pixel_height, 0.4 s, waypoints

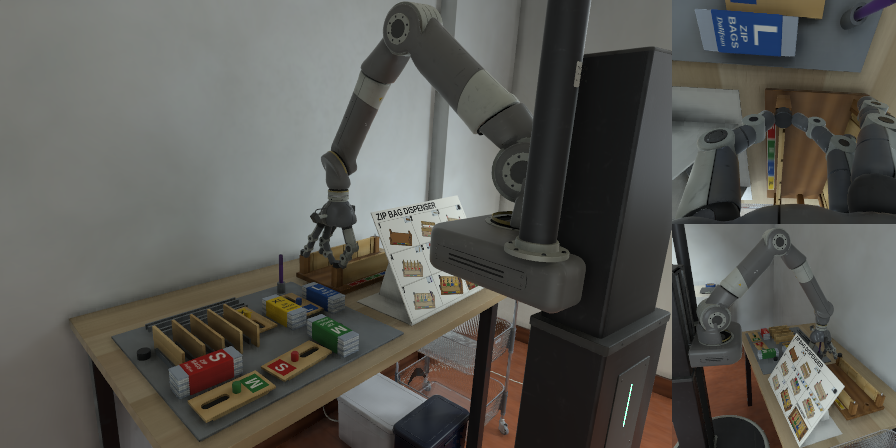R 9 390 1176, 0 100 0, -69 0 72, 22, tips 0 -25 175, 30 103 173, 0 20 178, -30 98 174. Base. Camera 493, 0 24 97, 100 -2 0

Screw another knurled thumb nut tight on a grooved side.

R336258103499598500485t500507498i500496502m500487496r500496502 B500500500
